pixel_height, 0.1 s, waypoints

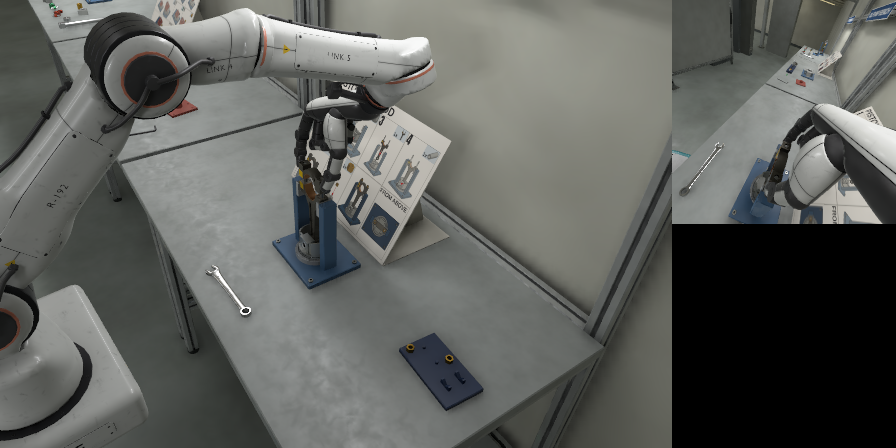R -43 555 875, -26 95 -14, -52 -1 85, 52, tips 21 16 177, 21 115 178, 9 64 89, -15 61 79, -31 59 72. Base. Camera 778, 0 62 79, 100 0 0

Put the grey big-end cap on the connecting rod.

R313174213500500500485t503529496i503469495m500500500r500500500l501500500 B501500500
